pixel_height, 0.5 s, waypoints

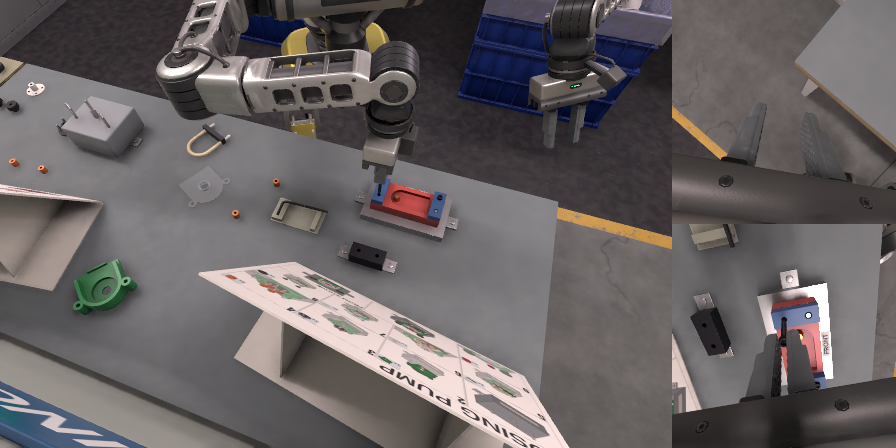R 68 556 422, 0 100 0, 30 0 96, 7. L 408 572 513, 21 90 -37, -98 16 -15, 34. Base. Camera 673, -2 86 50, 100 2 0

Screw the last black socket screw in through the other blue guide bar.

R379184081500495500493 L560137101500500500500 B500500500
